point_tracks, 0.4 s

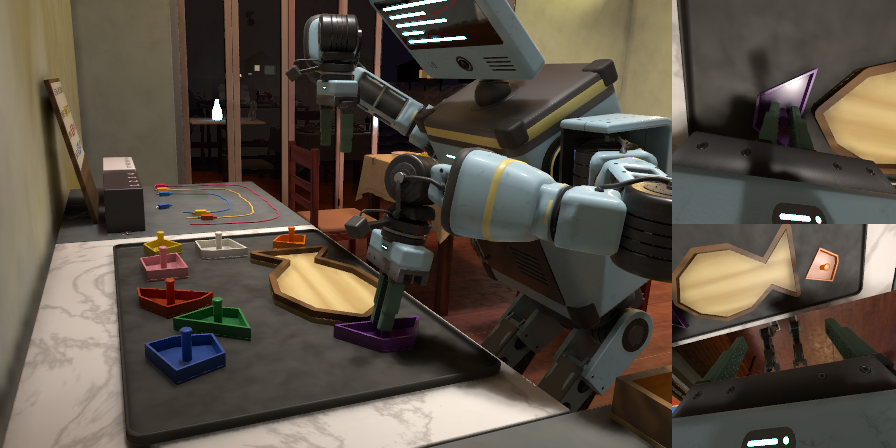R -1 -162 1151, -2 97 24, -33 -24 91, 109. L 68 139 840, -22 96 17, -33 -24 91, 15. Camera 379, 2 -97 -25
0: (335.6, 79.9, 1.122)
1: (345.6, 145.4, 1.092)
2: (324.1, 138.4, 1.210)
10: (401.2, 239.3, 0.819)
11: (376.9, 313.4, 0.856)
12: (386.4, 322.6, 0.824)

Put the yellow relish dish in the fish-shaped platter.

0: (315.9, 90.2, 1.131)
1: (317.1, 153.4, 1.127)
2: (308.3, 149.3, 1.190)
10: (393.7, 205.1, 0.833)
11: (371.7, 281.1, 0.862)
12: (377.1, 285.6, 0.844)
